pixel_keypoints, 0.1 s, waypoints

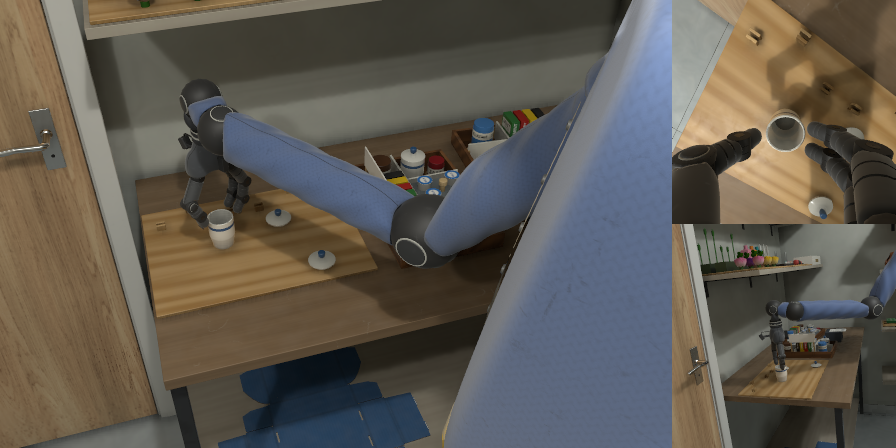R -249 -29 1508, 2 78 62, 68 -47 56, 58, tips 0 -41 177, 15 39 178, -15 39 178. Base. Camera 1021, -2 -78 -63

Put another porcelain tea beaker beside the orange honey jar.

R376417507368501506398474508t500500500i500500500m500500500 B500500500
